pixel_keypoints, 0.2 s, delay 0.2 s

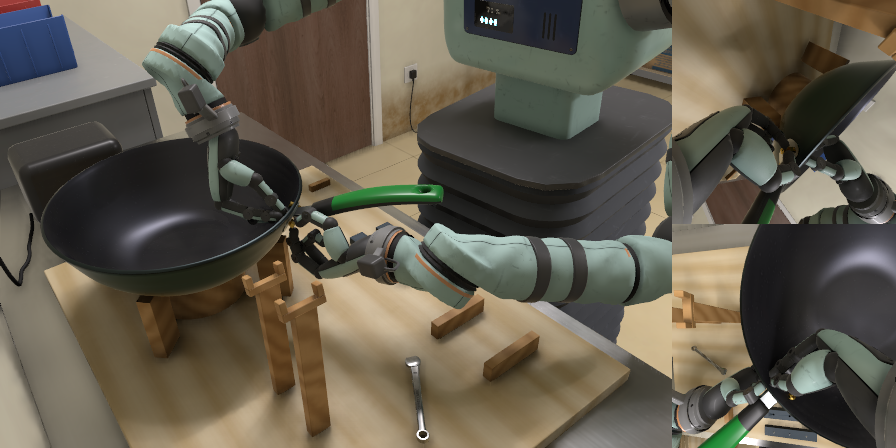R -71 -13 713, 86 51 -4, -45 79 42, 0, tips 11 34 104, 18 40 104, 3 40 104. L -52 -1 721, -73 -64 23, 36 -65 -67, 1, tips 15 -28 91, 16 -46 91, 5 -37 56. Base. Camera 1397, -7 -83 -56

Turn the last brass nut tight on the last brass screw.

R357408500446472499437496502t502507498i499497499m500499500 L531593523456491490455499505t500502500i499495500m500500502 B500500500
